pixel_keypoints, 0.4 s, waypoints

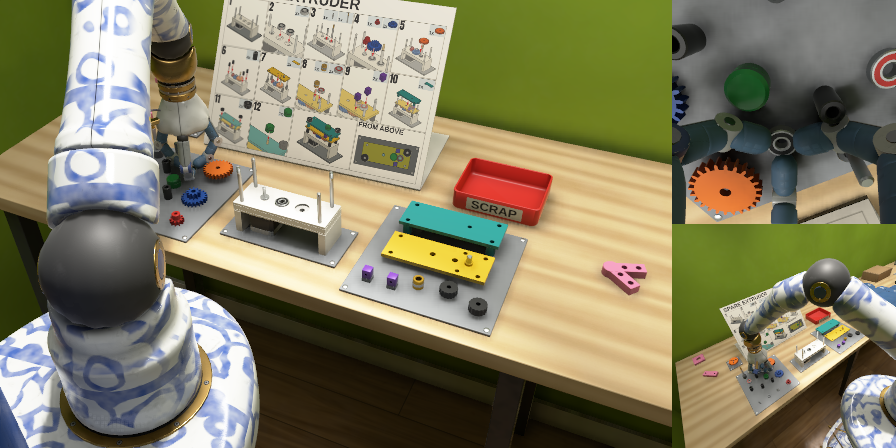R -254 -95 1248, 1 78 62, -11 -62 78, 16, tips 0 -18 132, 14 8 132, -11 7 133. Base. Camera 694, -1 -79 -62

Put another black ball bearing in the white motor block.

R343305483354402488354393479t500507496i491495494m509494493 B500500500
